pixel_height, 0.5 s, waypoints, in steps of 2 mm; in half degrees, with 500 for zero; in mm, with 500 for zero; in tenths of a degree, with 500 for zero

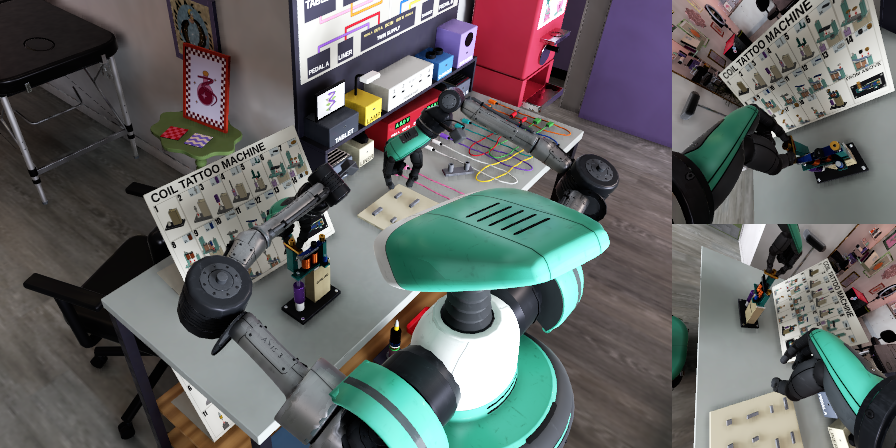R 148 830 1125, 0 100 0, -98 0 -21, 15, tips 15 26 125, 15 68 125, 6 43 74, -10 40 66, -21 39 59. L -93 849 951, 0 100 0, 83 0 -55, 8, tips 14 -30 125, 15 -63 125, 7 -43 71, -10 -41 62, -21 -39 56. Base. Camera 1950, 0 65 76, 100 0 0

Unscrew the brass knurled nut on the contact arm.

R399182560500500500499t500500500i500500500m500500500r500500500l500500499 L291238551500626500499t501500500i500500500m500500503r500500503l500500503 B500500500
